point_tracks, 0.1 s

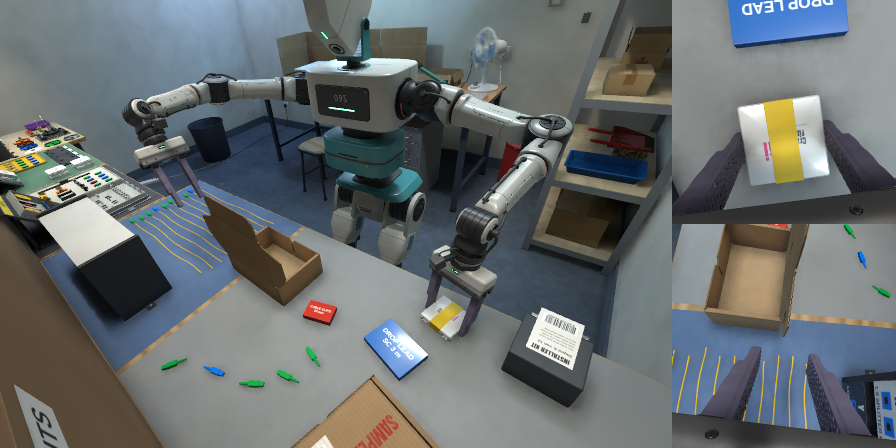R -422 -74 883, 44 87 21, -68 47 -56, 52. L 265 222 733, -4 85 52, -58 -44 68, 85. Base. Camera 660, -11 -79 -60
0: (165.8, 159.1, 0.857)
1: (200.4, 192.0, 0.903)
2: (176.7, 202.8, 0.863)
10: (457.8, 277.6, 0.670)
11: (428.1, 301.9, 0.769)
12: (464.5, 330.6, 0.697)
base: (0.000, 0.000, 0.000)

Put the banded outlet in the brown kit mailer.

0: (165.7, 159.1, 0.857)
1: (200.3, 192.0, 0.903)
2: (176.6, 202.8, 0.862)
10: (458.1, 275.7, 0.667)
11: (428.8, 301.0, 0.763)
12: (464.3, 328.4, 0.695)
